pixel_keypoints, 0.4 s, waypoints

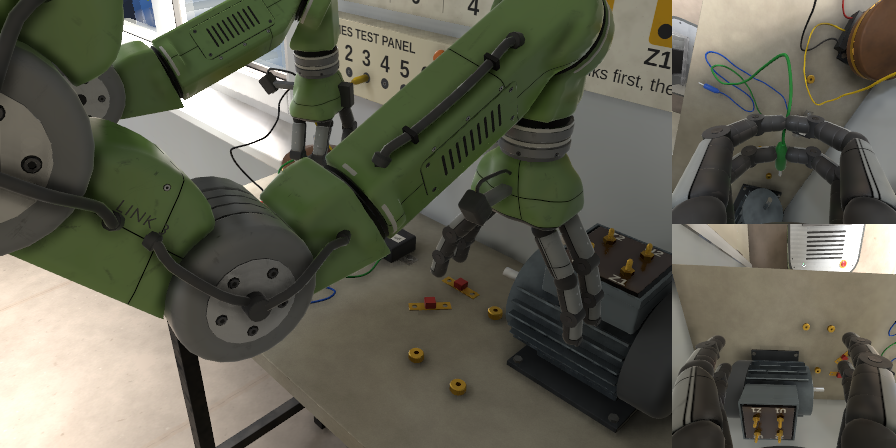R 172 62 602, 3 85 52, -70 -35 62, 126, tips 18 -74 147, 18 74 147, -18 74 147, -18 -74 147. L -14 -87 913, 7 80 59, 42 -56 71, 0, tips 19 7 131, 18 -5 131, -18 -14 129, -18 9 129. Base. Camera 577, -3 -85 -52

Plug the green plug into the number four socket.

R689430500 L496247542492352543497361543t500487490i500521486m500519489r500483489 B500500500
